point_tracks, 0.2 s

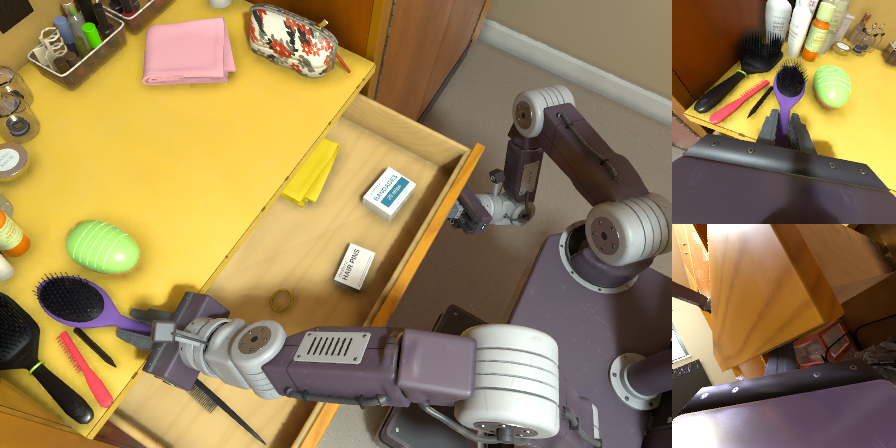R 173 -30 1079, -90 3 -44, -34 -69 64, 0. L -284 145 743, -80 -2 60, 37 -81 45, 21. Camera 1584, 7 -46 -88
0: (465.4, 207.7, 1.132)
1: (421.6, 211.8, 1.072)
2: (417.2, 205.3, 1.085)
10: (187.1, 338.7, 0.670)
11: (141.6, 312.5, 0.752)
12: (125.8, 338.9, 0.733)

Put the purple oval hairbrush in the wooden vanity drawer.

0: (466.2, 207.2, 1.127)
1: (421.8, 211.7, 1.069)
2: (417.5, 205.1, 1.082)
10: (187.1, 339.1, 0.671)
11: (138.4, 319.0, 0.749)
12: (130.7, 331.7, 0.740)
